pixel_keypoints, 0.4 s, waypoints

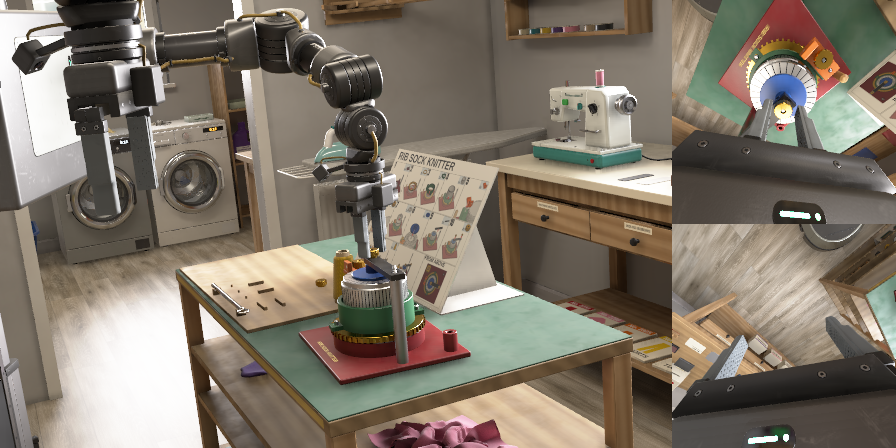R -199 -34 834, 10 97 22, 8 -23 97, 110. L 62 41 1497, 10 97 22, 66 -23 71, 32. Base. Camera 557, -10 -97 -22

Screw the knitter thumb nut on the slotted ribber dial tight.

R273259500 L528432500538532493531537507 B500500499
